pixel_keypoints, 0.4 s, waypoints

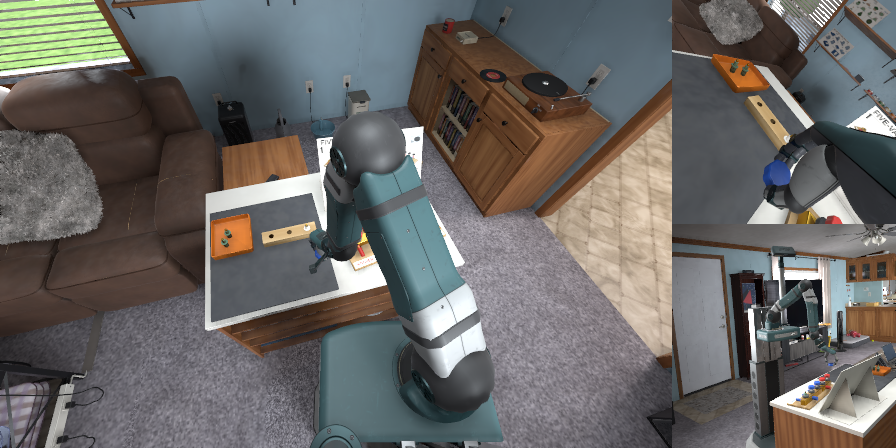R -52 95 907, 0 55 83, -49 -73 48, 30, tips 15 24 124, 24 69 126, 6 69 125. Base. Head 0 56. Camera 1744, 0 -56 -83

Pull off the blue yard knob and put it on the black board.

R460540528467570530461559520t501512497i499493498m500495499 B500500500 E499500
